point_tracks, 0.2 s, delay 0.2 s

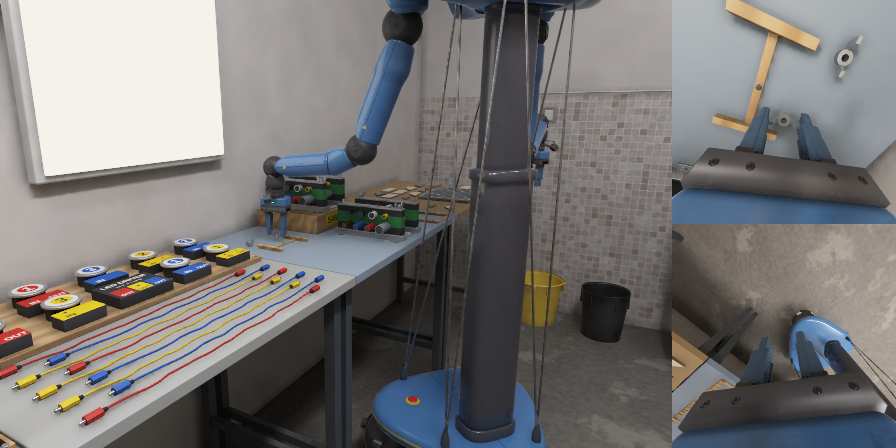R 761 -161 1895, 1 97 24, 49 20 -85, 34. L -206 26 1695, 0 97 24, -94 -8 34, 41. Base. Camera 456, -1 -97 -23
0: (534.4, 150.2, 1.867)
1: (526.0, 180.5, 1.918)
2: (537.7, 182.3, 1.872)
10: (274.4, 196.4, 1.667)
11: (267.8, 229.8, 1.705)
12: (283.5, 231.3, 1.685)
base: (0.000, 0.000, 0.000)

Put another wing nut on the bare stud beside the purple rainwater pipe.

0: (534.6, 150.2, 1.867)
1: (526.1, 180.6, 1.918)
2: (537.8, 182.4, 1.872)
10: (295.2, 178.2, 1.686)
11: (288.9, 212.3, 1.714)
12: (303.5, 212.1, 1.715)
